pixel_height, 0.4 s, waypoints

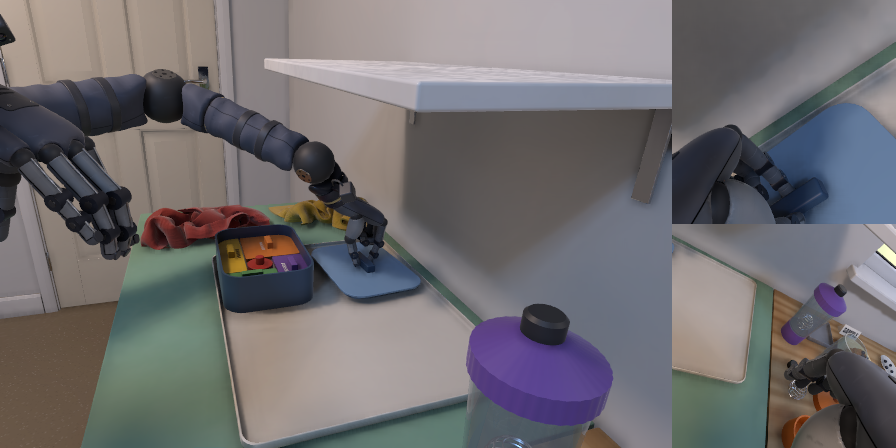R -240 157 363, 0 100 0, 100 0 -6, 96, tips 15 -12 123, 21 106 124, 4 106 125, -13 107 122, -28 104 102. L 68 378 785, 0 100 0, -92 0 -40, 6, tips 15 -30 124, 16 -57 126, 6 -44 71, -10 -40 63, -21 -40 57. Camera 412, 1 36 93, 100 -3 0

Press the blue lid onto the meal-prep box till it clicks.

R059231255 L356228097500500500494t501484495i503516494m500500495r500499495l500500496
